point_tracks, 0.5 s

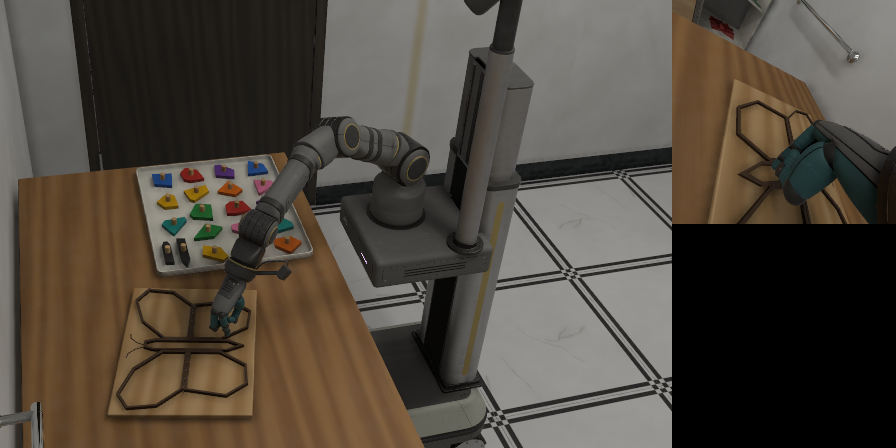R -216 213 1726, -7 81 59, -59 44 -68, 0, tips 18 38 68, 14 41 105, 5 37 63. Base. Camera 2053, 6 -81 -59
0: (225.8, 283.8, 1.656)
1: (229.6, 327.4, 1.733)
2: (222.8, 332.7, 1.719)
3: (0.018, 0.038, 0.068)
4: (0.014, 0.041, 0.105)
5: (0.005, 0.037, 0.063)
base: (0.000, 0.000, 0.000)

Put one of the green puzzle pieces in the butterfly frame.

0: (225.2, 284.9, 1.657)
1: (229.1, 328.3, 1.734)
2: (222.3, 333.6, 1.720)
4: (0.014, 0.040, 0.105)
